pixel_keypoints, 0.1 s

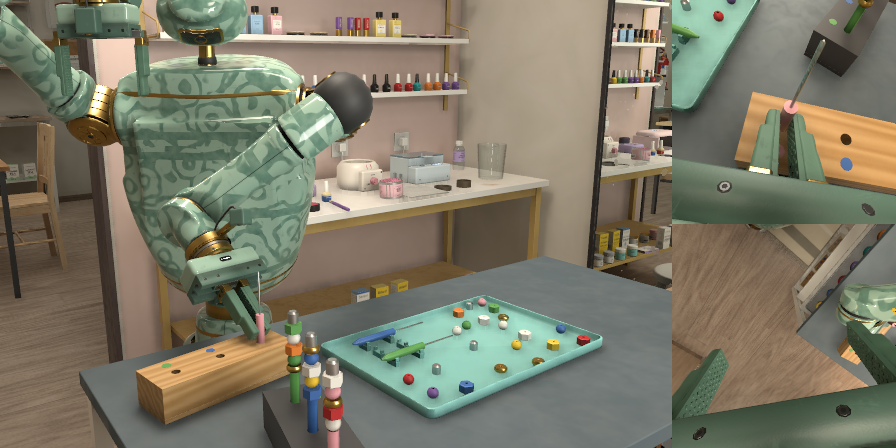R -355 -210 991, 1 97 23, 100 1 -9, 110. L -110 144 891, 54 73 -41, -73 17 -66, 9. Base. Camera 410, -1 -97 -23

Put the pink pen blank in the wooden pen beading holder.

R262173500 L380556501406660494433647507 B500500500
